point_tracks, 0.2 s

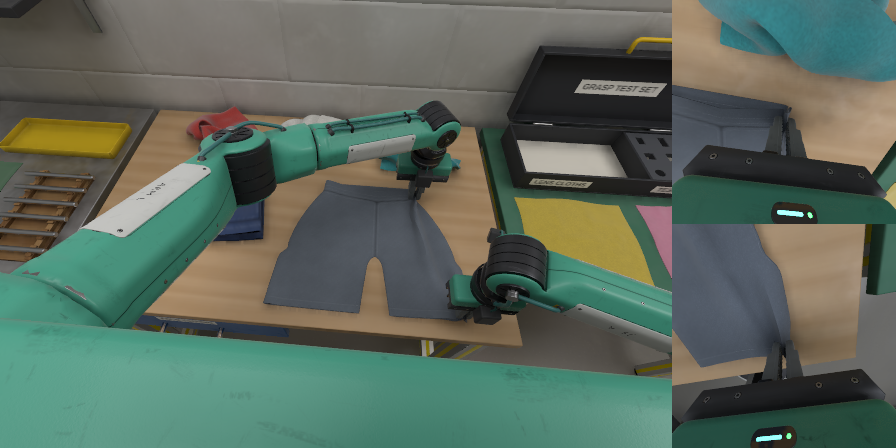R 249 171 614, 0 54 84, 100 8 -6, 7. L 193 -74 778, 2 54 84, 100 7 -6, 7. Base. Head 5 57. Camera 1432, 0 -54 -84
0: (488.5, 288.7, 0.513)
1: (456.4, 310.4, 0.615)
2: (470.4, 311.7, 0.614)
10: (424.4, 158.0, 0.677)
11: (419.2, 193.1, 0.777)
12: (408.1, 192.5, 0.779)
base: (0.000, 0.000, 0.000)
head: (0.086, 0.996)

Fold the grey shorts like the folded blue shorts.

0: (489.5, 283.3, 0.494)
1: (458.0, 307.0, 0.596)
2: (473.0, 308.2, 0.594)
10: (421.9, 153.6, 0.668)
11: (418.4, 189.7, 0.768)
12: (407.3, 189.2, 0.770)
